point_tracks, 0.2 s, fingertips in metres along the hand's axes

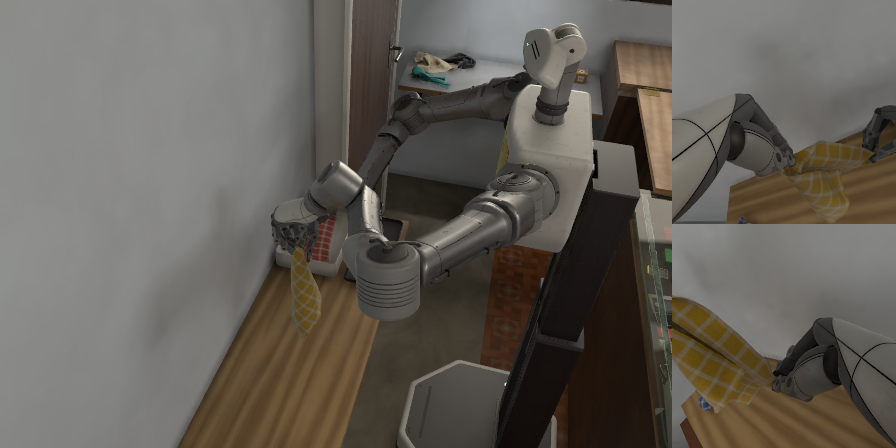R -85 89 1610, 4 95 -30, -100 4 0, 0, tips 17 43 135, 24 54 136, 8 53 136, -12 52 132. L -100 39 1403, 0 71 70, 99 11 -11, 0, tips 17 -44 135, 18 -58 136, 6 -54 135, -11 -51 131. Base. Camera 1371, 1 -75 -66
0: (302.0, 213.8, 1.646)
1: (306.8, 256.1, 1.610)
2: (299.4, 256.4, 1.610)
3 thumb: (0.017, 0.043, 0.135)
4 index: (0.024, 0.054, 0.136)
5 middle: (0.008, 0.053, 0.136)
6 ring: (-0.012, 0.052, 0.132)
10: (289.5, 201.7, 1.319)
11: (296.5, 240.2, 1.402)
12: (288.1, 239.2, 1.404)
13 thumb: (0.017, -0.044, 0.135)
14 index: (0.018, -0.058, 0.136)
15 middle: (0.006, -0.054, 0.135)
16 ring: (-0.011, -0.051, 0.131)
base: (0.000, 0.000, 0.000)

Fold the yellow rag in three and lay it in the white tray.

0: (301.5, 202.6, 1.635)
1: (307.4, 246.1, 1.616)
2: (300.0, 246.5, 1.615)
3 thumb: (0.020, 0.071, 0.123)
4 index: (0.021, 0.036, 0.128)
5 middle: (0.006, 0.043, 0.131)
10: (290.5, 205.3, 1.320)
11: (297.2, 242.7, 1.405)
12: (288.8, 241.9, 1.407)
13 thumb: (0.020, -0.070, 0.124)
14 index: (0.021, -0.039, 0.129)
15 middle: (0.006, -0.048, 0.132)
